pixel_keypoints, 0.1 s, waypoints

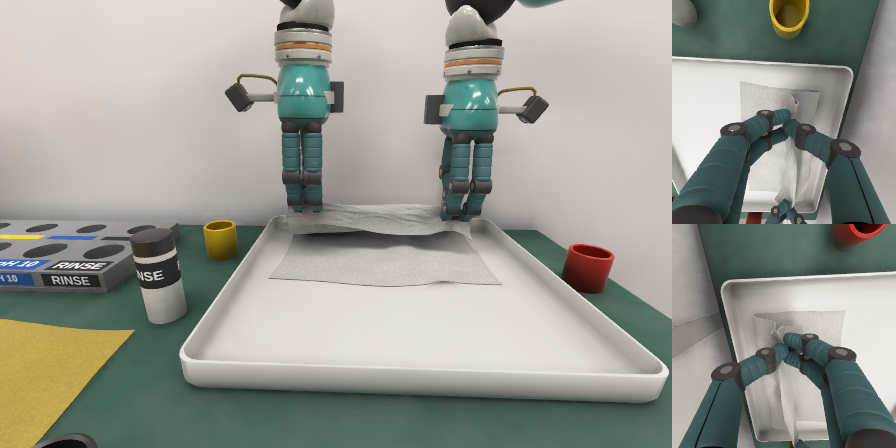R 148 -19 401, 1 94 34, -4 34 -94, 0, tips 0 -4 141, 12 7 145, -12 6 145. L -34 -28 388, -1 94 35, 4 -35 94, 0, tips 0 8 142, 12 -1 145, -12 -1 144. Base. Head 0 20. Camera 1000, 0 -94 -34

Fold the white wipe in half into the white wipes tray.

R632327479617479482622486481t500519487i500481490m500480489 L465311479470469482468476481t500477486i500520488m500518490 B500501500 E502500
